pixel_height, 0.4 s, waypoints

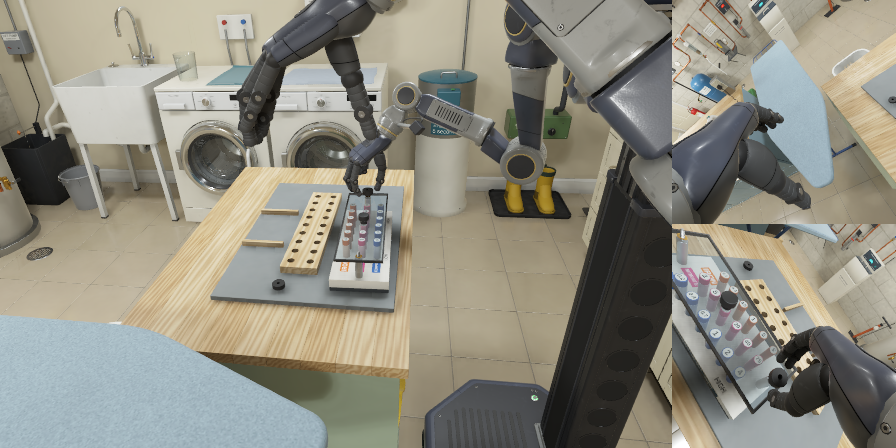R 55 510 1044, 0 100 0, -94 0 -34, 37, tips 15 21 124, 24 73 125, 6 73 125, -10 41 65, -21 39 59. L -31 155 464, 0 100 0, 99 0 -15, 96, tips 15 12 123, 21 -106 124, 4 -106 125, -13 -107 122, -28 -104 102. Base. Camera 627, -2 50 86, 100 5 0

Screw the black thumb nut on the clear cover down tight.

R367187115500397500500t500499500i500500500m500500500r500499500l501500500 L312127471500500500500 B500500500
